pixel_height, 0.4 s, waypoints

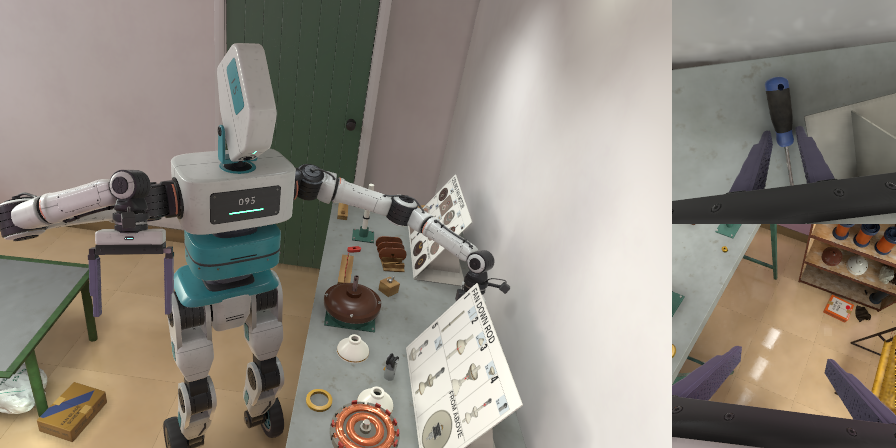R -346 704 825, 9 91 -40, -99 3 -16, 128. L 503 998 1163, -2 98 -18, -9 -19 -98, 37. Base. Camera 1024, 5 48 87, 99 -11 0

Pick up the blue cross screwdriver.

R132308320 L461340019500500500500 B500500500
